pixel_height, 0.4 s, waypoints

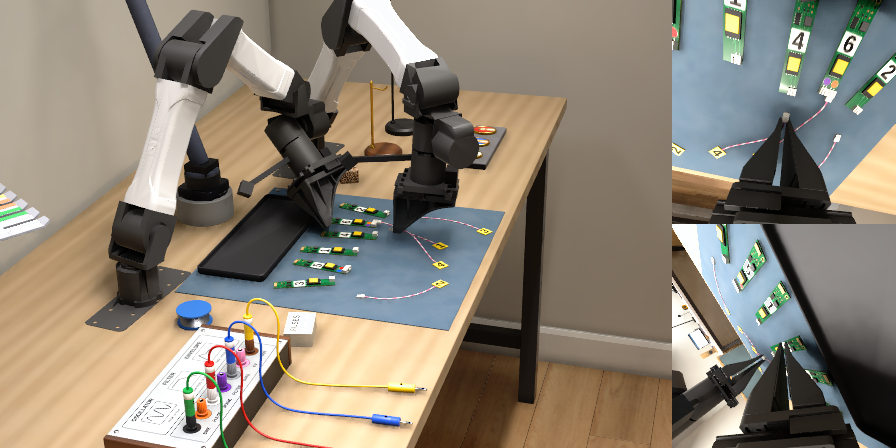R -46 794 1703, 55 69 -47, -51 72 47, 3. L 76 799 1687, -6 100 0, 19 1 98, 7. Camera 823, -1 43 91, 100 3 0

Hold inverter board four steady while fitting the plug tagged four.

R326220025499499501500 L395224023500500501493
